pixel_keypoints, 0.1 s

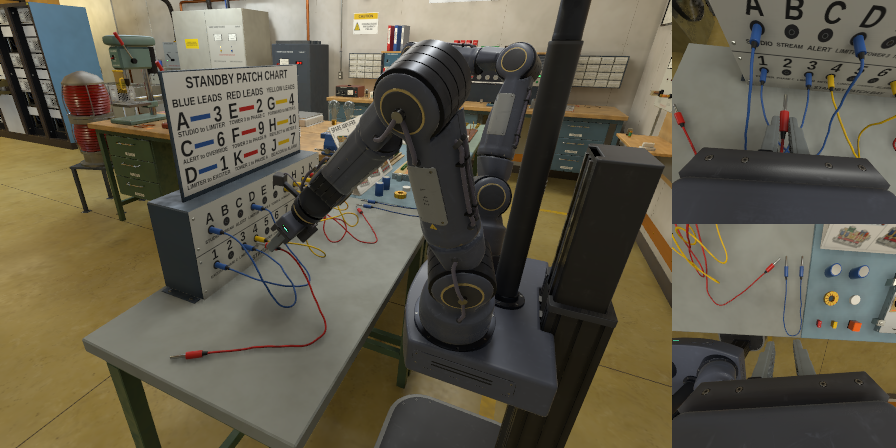R 241 -317 1217, -1 90 43, 30 -41 86, 25. L -141 46 852, -60 55 58, 44 -38 81, 12. Base. Camera 544, 1 -90 -43

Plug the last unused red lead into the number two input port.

R574299500 L456495531431534522426539535 B500500500
